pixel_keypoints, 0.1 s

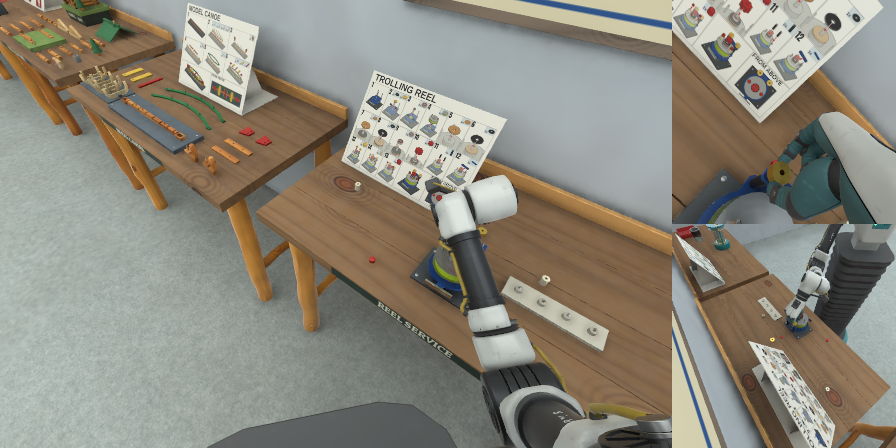R 299 11 764, -1 65 76, 46 -67 58, 9, tips 15 30 124, 15 64 125, 6 45 63, -10 43 56, -22 42 51. Base. Camera 1554, 0 -65 -76

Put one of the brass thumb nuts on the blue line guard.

R640450501621508505625501496t502510497i502488497m500500500r500500500l500500500 B500500500
